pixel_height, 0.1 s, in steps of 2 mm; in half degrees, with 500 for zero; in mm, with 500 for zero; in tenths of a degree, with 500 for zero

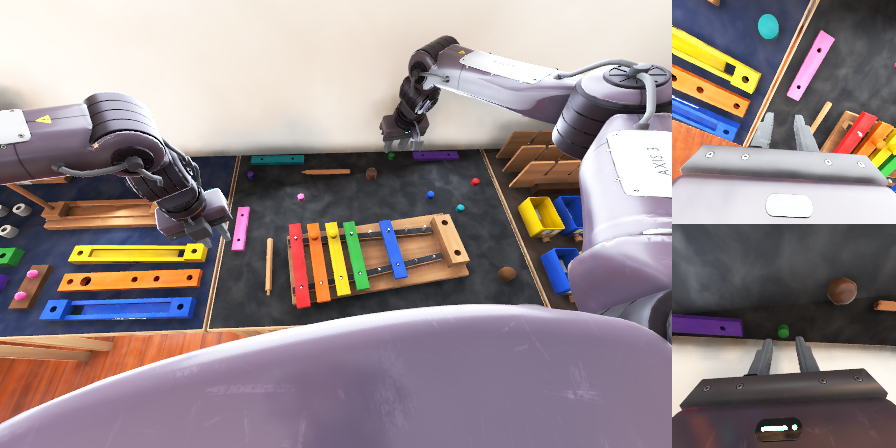R 169 557 574, -5 97 24, -98 0 -20, 33. L -253 502 250, 0 100 0, 91 0 41, 30. Base. Camera 1364, 0 87 49, 100 0 0

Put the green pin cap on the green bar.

R393147401 L215237431 B500500500
